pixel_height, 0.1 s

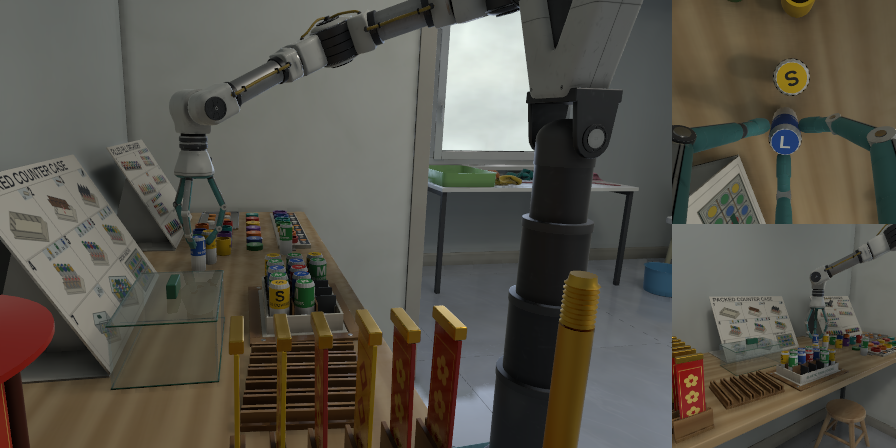R -306 277 1060, 0 100 0, 83 0 -56, 34, tips 0 -23 200, 21 12 199, -20 11 200. Base. Camera 349, 0 21 98, 100 -2 0

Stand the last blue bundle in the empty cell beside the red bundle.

R196239073500500500493t500503500i498499500m503499500 B500500500
